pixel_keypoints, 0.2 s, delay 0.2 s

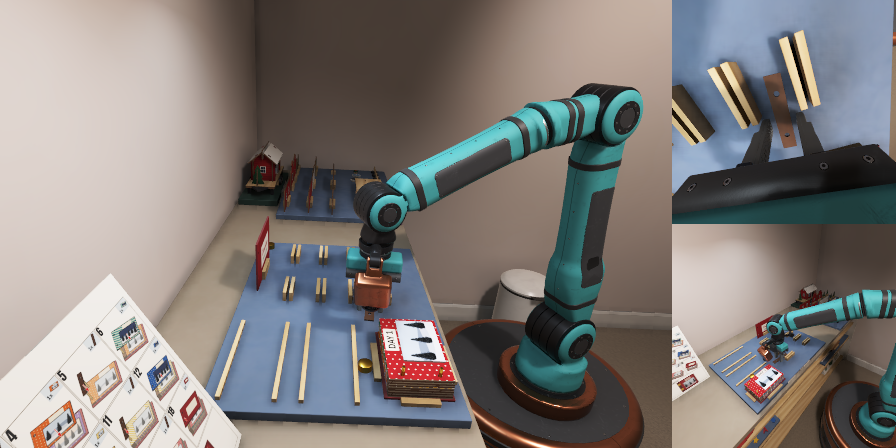R 73 173 903, -5 92 39, 99 9 -9, 34. Base. Camera 532, 5 -92 -38

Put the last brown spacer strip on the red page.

R538544500524618500542621501 B500500500
